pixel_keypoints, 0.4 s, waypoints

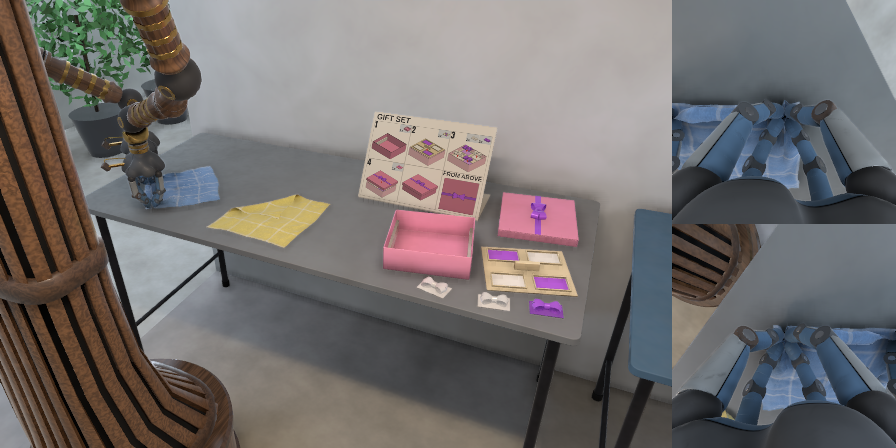R -609 -76 1782, 3 85 52, 42 -48 77, 9, tips 0 -14 179, 15 0 179, 1 15 180, -14 0 179. L -673 -165 1934, 3 86 52, -90 -20 38, 9, tips 0 15 179, 15 1 179, 0 -14 179, -15 0 179. Base. Camera 858, -3 -86 -52

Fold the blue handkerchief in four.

R308416501314467503318463498t500505498i491499498m500490499r505500498 L305386500310431499315432502t500493500i497499500m500502500r507500500
